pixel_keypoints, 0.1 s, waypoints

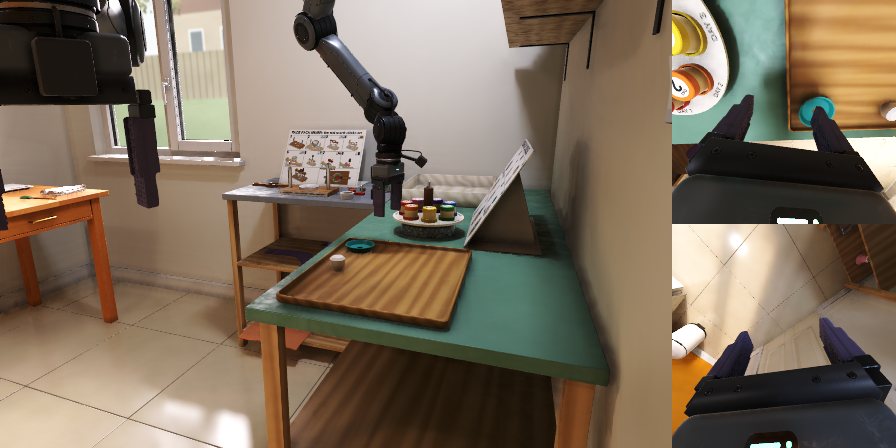R -203 -18 347, 2 97 26, 76 -18 62, 94. L 140 -41 1190, 1 97 26, -58 22 -79, 81. Base. Camera 374, -2 -97 -26

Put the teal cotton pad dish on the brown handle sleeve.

R215219498 L528438482519511477537497488 B500500500
